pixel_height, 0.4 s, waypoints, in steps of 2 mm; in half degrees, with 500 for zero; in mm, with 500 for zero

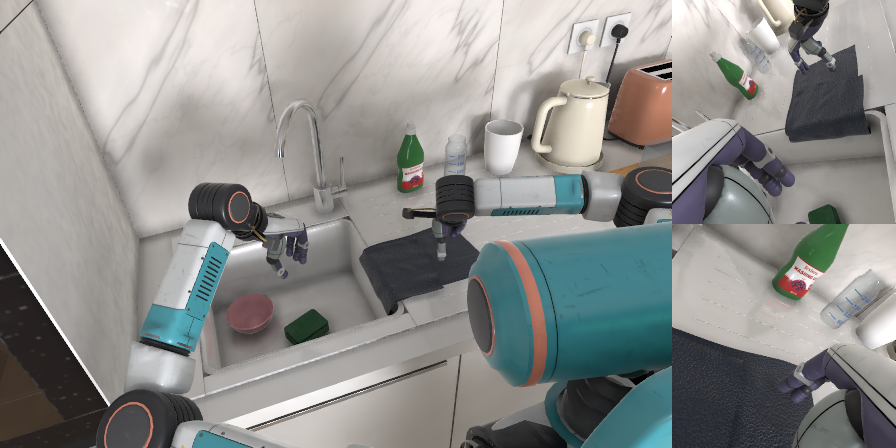R 178 700 831, 0 100 -1, 16 1 99, 75, tips 15 2 122, 24 92 122, 6 92 123, -9 32 79, -18 32 70. L -133 584 661, 0 100 0, -60 0 -80, 33, tips 15 -24 122, 21 -71 123, 5 -71 122, -13 -72 119, -27 -74 108. Camera 1653, -5 60 80, 100 9 0

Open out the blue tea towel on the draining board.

R458237475500470501499t500500500i500500500m500499500r501500500l501500500 L291263534500500500499t500499499i500499499l500500500
